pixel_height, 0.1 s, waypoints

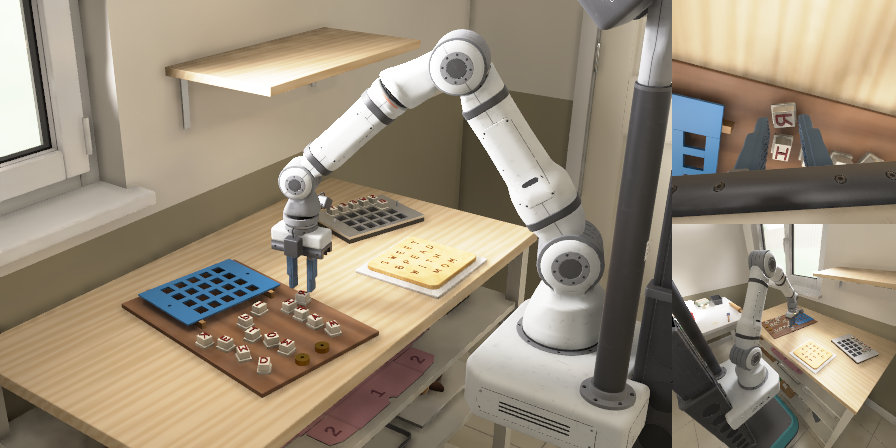R -69 781 1498, 0 100 0, 90 0 -43, 29. Base. Camera 834, 0 40 92, 100 0 0

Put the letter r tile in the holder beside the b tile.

R301290034500501499500
